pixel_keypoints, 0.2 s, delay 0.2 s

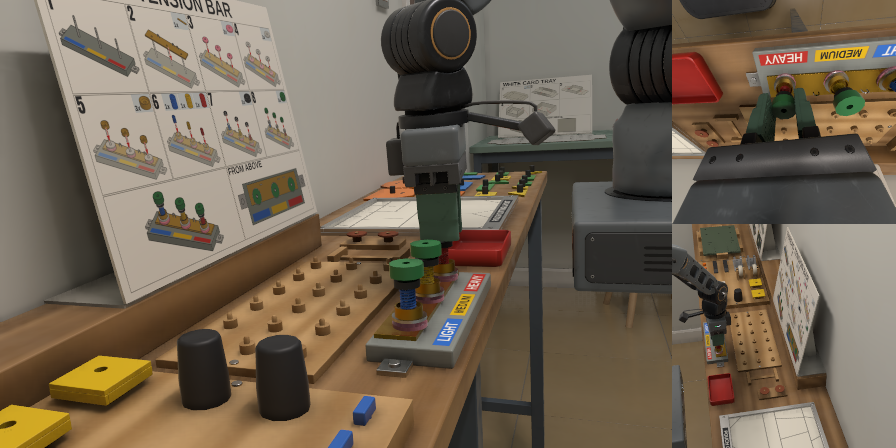R 109 1 644, 10 97 21, -27 23 -93, 26. Camera 202, -8 -98 -19

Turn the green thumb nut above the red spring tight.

R593327504620495480588507522
